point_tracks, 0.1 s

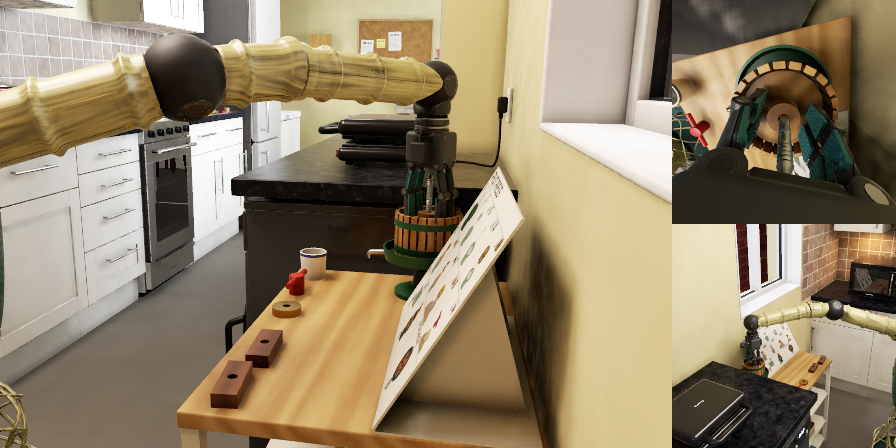R 175 -27 1178, 0 98 22, 76 14 -63, 54. Camera 400, 1 -98 -22
0: (430.2, 145.3, 1.152)
1: (411.4, 206.4, 1.201)
2: (444.8, 211.5, 1.155)

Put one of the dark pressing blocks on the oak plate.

0: (430.7, 127.4, 1.146)
1: (411.9, 189.7, 1.195)
2: (445.4, 194.0, 1.149)
